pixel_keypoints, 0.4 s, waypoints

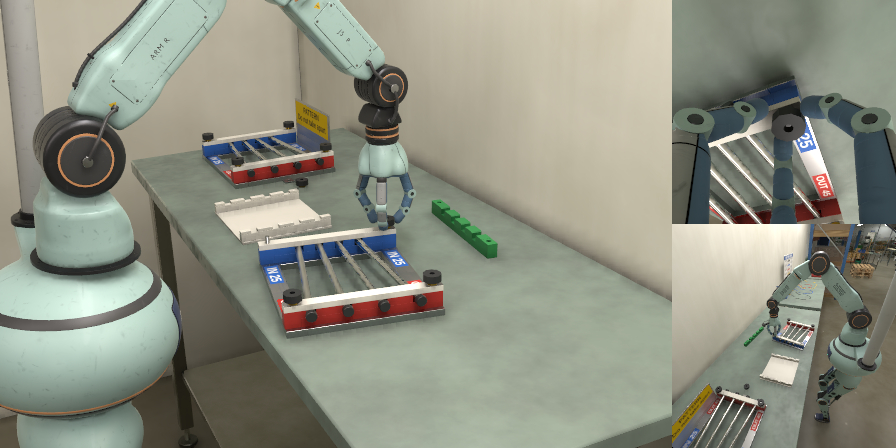R 90 -10 1531, 5 93 36, 79 18 -58, 32, tips 0 -24 146, 22 11 146, -20 11 146. Base. Camera 623, -4 -93 -37

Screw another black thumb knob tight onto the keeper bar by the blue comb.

R546397500537493486560487514t500500500i500500500m505502499 B500501500
